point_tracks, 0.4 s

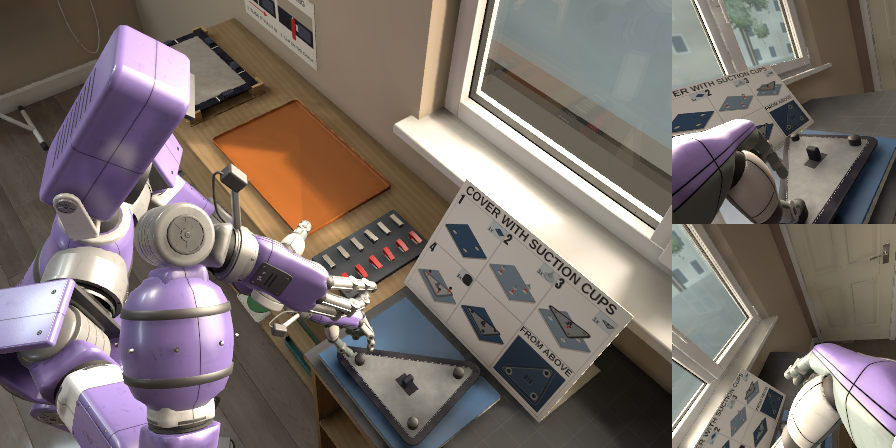R -2 45 777, 46 -15 87, 69 68 -25, 96, tips 15 -12 123, 21 106 124, 4 106 125, -13 107 122. L 46 255 1233, 36 78 51, -93 29 21, 16, tips 15 -25 124, 15 -69 126, 6 -44 74, -10 -40 66. Base. Camera 1195, -1 -64 -77
0: (283.8, 278.8, 0.672)
1: (303.5, 226.9, 0.792)
2: (365.3, 289.7, 0.763)
3: (0.015, -0.012, 0.123)
4: (0.021, 0.106, 0.124)
5: (0.004, 0.106, 0.125)
6: (-0.013, 0.107, 0.122)
10: (336.8, 306.0, 1.171)
11: (349.4, 349.8, 1.236)
12: (366.2, 345.4, 1.229)
13: (0.015, -0.025, 0.124)
14: (0.015, -0.069, 0.126)
15: (0.006, -0.044, 0.074)
16: (-0.010, -0.040, 0.066)
base: (0.000, 0.000, 0.000)

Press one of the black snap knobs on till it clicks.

10: (335.5, 308.9, 1.160)
11: (349.2, 348.4, 1.235)
12: (366.1, 345.1, 1.224)
14: (0.015, -0.068, 0.126)
